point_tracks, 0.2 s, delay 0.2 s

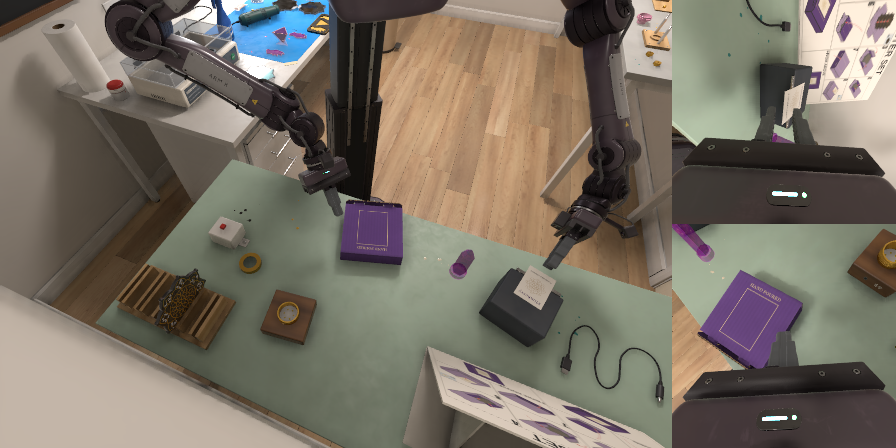R 4 -34 827, 33 86 39, -87 44 -24, 0. L 488 88 748, -58 82 0, -31 -22 -92, 24. Base. Camera 757, -1 -57 -82
0: (319.8, 164.9, 0.780)
1: (340.0, 207.7, 0.829)
2: (333.1, 211.2, 0.825)
10: (581.6, 218.5, 0.748)
11: (553.9, 260.8, 0.728)
12: (548.2, 263.0, 0.768)
base: (0.000, 0.000, 0.000)

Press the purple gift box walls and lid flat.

0: (328.3, 179.8, 0.757)
1: (353.8, 217.8, 0.814)
2: (348.5, 222.9, 0.807)
10: (581.7, 218.5, 0.748)
11: (553.9, 260.8, 0.728)
12: (548.3, 263.0, 0.768)
